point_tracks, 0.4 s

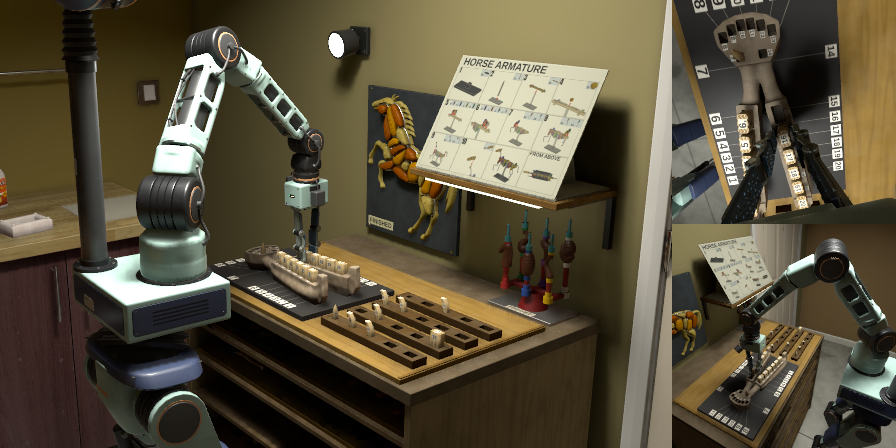R -71 70 2198, 0 96 28, 71 -20 68, 28. Base. Camera 767, 1 -96 -27
0: (305.7, 204.4, 2.164)
1: (299.2, 253.2, 2.182)
2: (313.3, 248.9, 2.214)
base: (0.000, 0.000, 0.000)

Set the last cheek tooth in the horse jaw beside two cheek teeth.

0: (310.6, 192.7, 2.136)
1: (304.0, 242.2, 2.154)
2: (318.2, 238.0, 2.186)
